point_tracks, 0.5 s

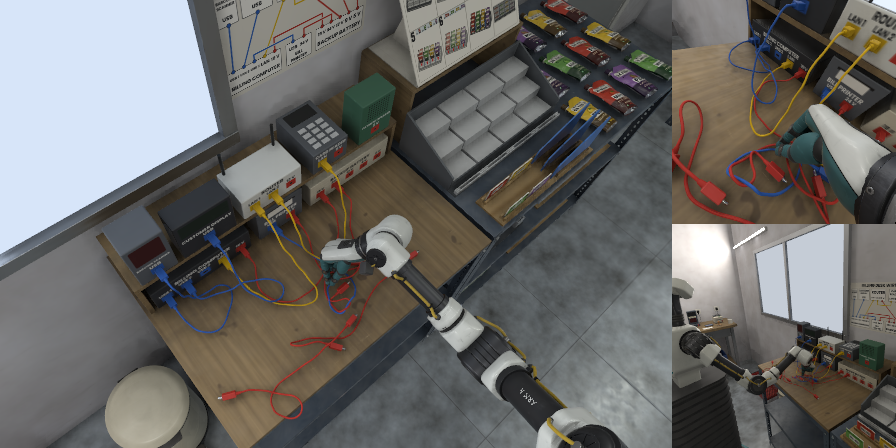R -14 137 1201, -18 74 64, -91 -38 18, 0, tips 14 41 126, 17 50 125, 6 44 65, -10 41 57, -21 41 52. Base. Camera 1967, 5 -50 -86
0: (338.6, 244.1, 1.123)
1: (333.0, 281.1, 1.199)
2: (325.5, 277.8, 1.202)
3: (0.014, 0.041, 0.126)
4: (0.017, 0.050, 0.125)
5: (0.006, 0.044, 0.065)
6: (-0.010, 0.041, 0.057)
7: (-0.021, 0.041, 0.052)
base: (0.000, 0.000, 0.000)

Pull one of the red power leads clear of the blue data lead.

0: (338.4, 243.7, 1.122)
1: (332.7, 280.8, 1.198)
2: (325.3, 277.5, 1.201)
3: (0.015, 0.045, 0.123)
4: (0.018, 0.049, 0.124)
5: (0.006, 0.044, 0.069)
6: (-0.010, 0.041, 0.061)
7: (-0.021, 0.040, 0.056)
